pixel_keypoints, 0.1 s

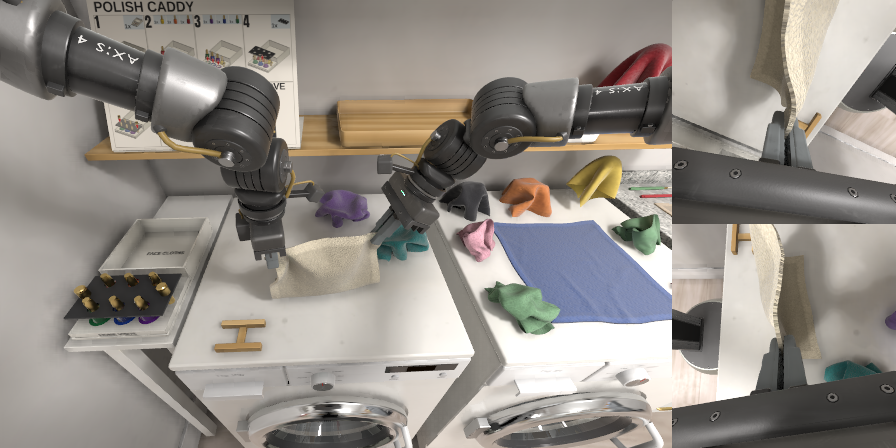R 80 25 552, -53 68 51, -25 -70 67, 3. L -118 66 520, -6 71 71, 25 69 -67, 3. Base. Head -3 41. Camera 558, 0 -75 -66

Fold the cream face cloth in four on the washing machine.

R584474490544543497540533489 L431508487438579496437568488 E500500
